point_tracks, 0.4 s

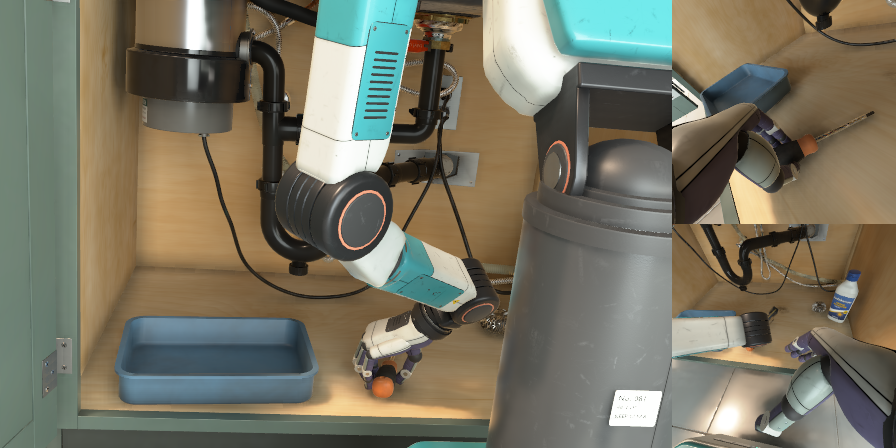R 279 100 899, -67 75 3, 2 -2 100, 93, tips 15 -10 122, 21 103 119, 4 105 123, -13 105 119, -28 102 98. L 78 236 1125, -3 86 51, 97 15 -19, 26, tips 16 -25 122, 21 -66 123, 4 -67 122, -12 -66 120, -27 -66 107. Camera 530, 9 -96 -26
0: (620.6, 231.1, 0.895)
1: (569.9, 308.4, 0.843)
2: (544.0, 296.6, 0.956)
3: (0.015, -0.010, 0.122)
4: (0.021, 0.103, 0.119)
5: (0.004, 0.105, 0.123)
6: (-0.013, 0.105, 0.119)
7: (-0.028, 0.102, 0.098)
10: (390.1, 312.3, 1.064)
11: (398.8, 375.6, 1.121)
12: (370.3, 370.1, 1.129)
13: (0.016, -0.025, 0.122)
14: (0.021, -0.066, 0.123)
15: (0.004, -0.067, 0.122)
16: (-0.012, -0.066, 0.120)
17: (-0.027, -0.066, 0.107)

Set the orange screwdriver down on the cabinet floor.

0: (620.5, 231.0, 0.896)
1: (569.8, 308.3, 0.843)
2: (543.8, 296.5, 0.956)
10: (390.1, 312.4, 1.064)
11: (399.4, 375.8, 1.121)
12: (369.7, 370.1, 1.130)
13: (0.016, -0.024, 0.122)
14: (0.020, -0.067, 0.123)
15: (0.004, -0.067, 0.123)
16: (-0.012, -0.067, 0.120)
17: (-0.027, -0.068, 0.107)
